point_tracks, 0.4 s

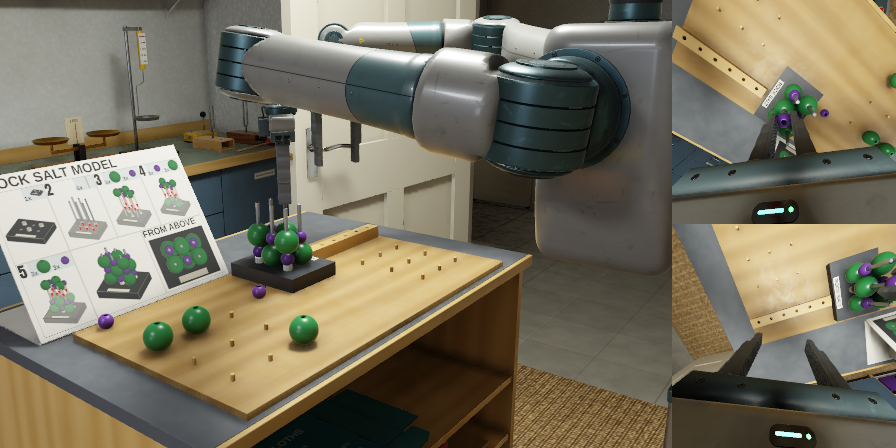R 2 -147 1564, 2 96 27, -90 14 -42, 80. L -102 -56 1385, 2 96 28, 10 27 -96, 25. Base. Camera 502, -2 -96 -27
0: (335.1, 104.0, 1.531)
1: (355.7, 155.6, 1.585)
2: (315.9, 159.8, 1.543)
10: (281.0, 135.3, 1.352)
11: (284.0, 197.7, 1.364)
12: (283.4, 192.5, 1.406)
base: (0.000, 0.000, 0.000)

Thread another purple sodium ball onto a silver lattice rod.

0: (335.2, 104.0, 1.532)
1: (355.7, 155.6, 1.585)
2: (316.0, 159.8, 1.543)
10: (282.1, 155.5, 1.363)
11: (285.1, 217.1, 1.377)
12: (284.4, 211.6, 1.417)
